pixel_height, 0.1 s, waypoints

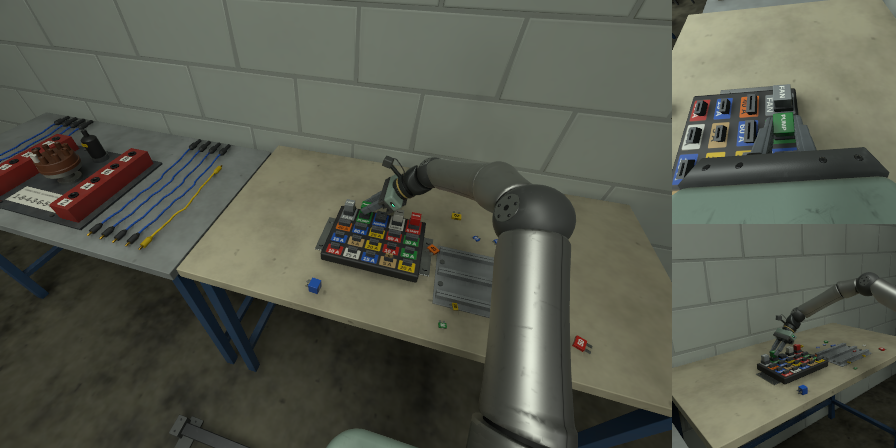R 94 618 684, -68 70 21, 29 0 96, 27. Base. Camera 688, 0 71 70, 100 0 0

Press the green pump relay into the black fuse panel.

R366209055499500498473 B500500500
